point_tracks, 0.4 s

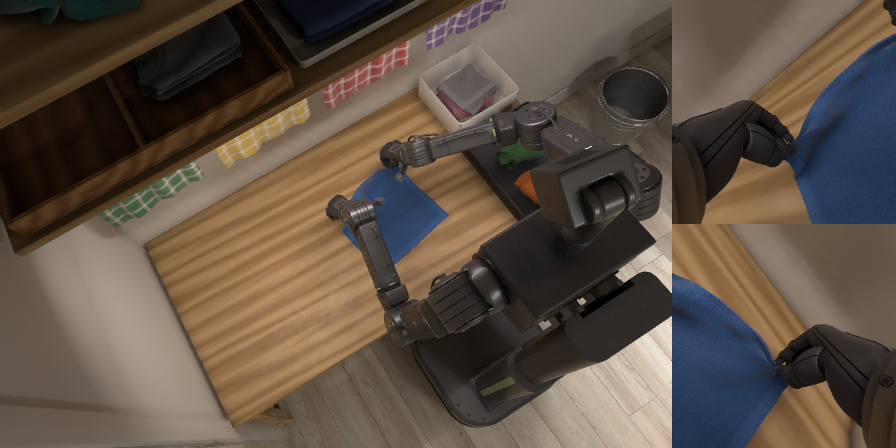R 163 -175 1598, 10 37 92, -73 -61 32, 0, tips 11 40 102, 18 48 106, 2 47 106, -11 40 102, -23 42 92. L 24 -31 1556, 10 37 92, 66 67 -34, 2, tips 14 -35 103, 18 -50 105, 4 -49 105, -11 -44 102, -23 -45 92. Base. Camera 2288, -10 -36 -93
0: (389.0, 144.4, 1.487)
1: (391.8, 166.5, 1.595)
2: (386.7, 162.7, 1.601)
3: (0.011, 0.040, 0.102)
4: (0.018, 0.048, 0.106)
5: (0.002, 0.047, 0.106)
6: (-0.011, 0.040, 0.102)
7: (-0.023, 0.042, 0.092)
10: (339.4, 195.2, 1.445)
11: (345.8, 214.9, 1.552)
12: (340.8, 209.9, 1.559)
13: (0.014, -0.035, 0.103)
14: (0.018, -0.050, 0.105)
15: (0.004, -0.049, 0.105)
16: (-0.011, -0.044, 0.102)
17: (-0.023, -0.045, 0.092)
base: (0.000, 0.000, 0.000)

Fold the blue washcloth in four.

0: (404.2, 136.5, 1.495)
1: (405.3, 158.8, 1.603)
2: (400.6, 154.6, 1.610)
3: (0.017, 0.063, 0.088)
4: (0.017, 0.028, 0.097)
5: (0.004, 0.036, 0.100)
10: (349.8, 180.9, 1.461)
11: (354.4, 200.9, 1.569)
12: (350.4, 196.1, 1.576)
13: (0.014, -0.044, 0.099)
14: (0.017, -0.042, 0.103)
15: (0.003, -0.046, 0.104)
